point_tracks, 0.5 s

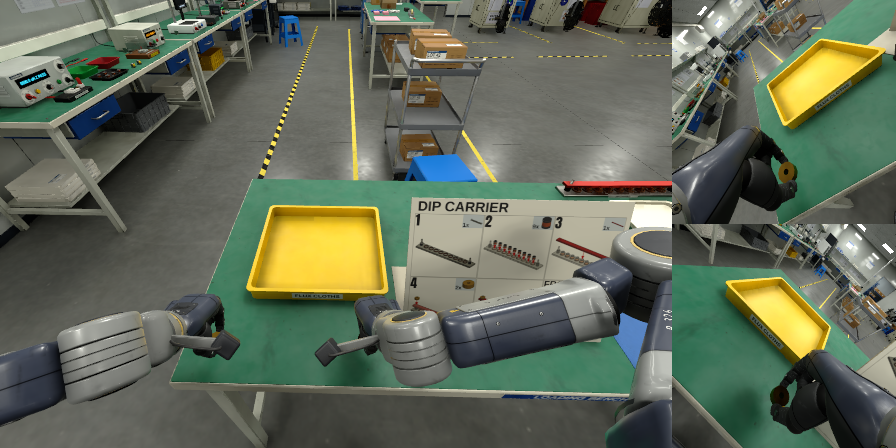R 57 220 560, -1 73 68, -18 -67 72, 13, tips 15 28 124, 15 66 126, 7 45 63, -10 42 56, -22 42 51. L -211 202 512, 0 73 68, -1 68 -73, 13, tips 14 -27 124, 15 -66 125, 6 -45 63, -10 -43 56, -22 -42 51. Base. Head 0 43. Camera 610, 0 -73 -68
0: (370.1, 303.1, 0.478)
1: (366.8, 345.6, 0.548)
2: (362.4, 329.4, 0.572)
3: (0.015, 0.028, 0.124)
4: (0.015, 0.066, 0.126)
5: (0.007, 0.045, 0.063)
6: (-0.010, 0.042, 0.056)
7: (-0.022, 0.042, 0.051)
10: (192.4, 300.5, 0.430)
11: (212.1, 347.3, 0.500)
12: (217.9, 329.1, 0.524)
13: (0.014, -0.027, 0.124)
14: (0.015, -0.066, 0.125)
15: (0.006, -0.045, 0.063)
16: (-0.010, -0.043, 0.056)
17: (-0.022, -0.042, 0.051)
base: (0.000, 0.000, 0.000)
head: (0.000, 0.749)

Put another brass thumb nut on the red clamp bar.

0: (413.2, 303.0, 0.451)
1: (402.6, 344.4, 0.525)
2: (399.9, 333.8, 0.540)
3: (0.015, 0.037, 0.122)
4: (0.016, 0.057, 0.124)
6: (-0.010, 0.042, 0.057)
7: (-0.021, 0.042, 0.051)
10: (192.8, 300.5, 0.429)
11: (213.6, 343.6, 0.504)
12: (217.1, 332.5, 0.519)
13: (0.016, -0.036, 0.122)
14: (0.016, -0.058, 0.124)
15: (0.007, -0.045, 0.063)
16: (-0.010, -0.044, 0.056)
17: (-0.021, -0.041, 0.051)
head: (0.002, 0.750)
